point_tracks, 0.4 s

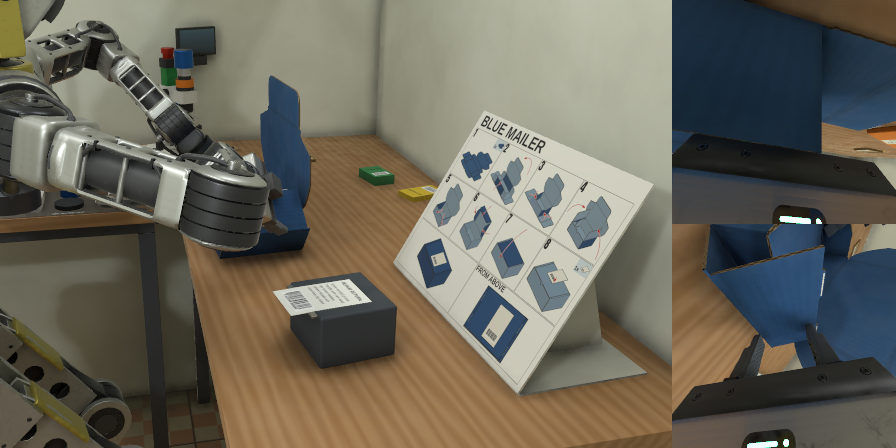R -102 -22 1297, 32 29 90, -21 -91 37, 58. L -189 -48 1550, 56 68 48, -34 -34 88, 3. Base. Camera 527, 2 -94 -35
0: (244.6, 186.9, 1.188)
1: (279.3, 231.1, 1.282)
2: (270.8, 189.8, 1.311)
10: (204.0, 157.2, 1.492)
11: (240.7, 197.7, 1.559)
12: (243.3, 201.2, 1.540)
base: (0.000, 0.000, 0.000)

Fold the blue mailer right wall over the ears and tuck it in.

0: (238.2, 170.5, 1.232)
1: (273.8, 222.1, 1.312)
2: (264.3, 185.2, 1.353)
10: (204.2, 159.2, 1.492)
11: (241.3, 200.2, 1.557)
12: (243.4, 203.2, 1.539)
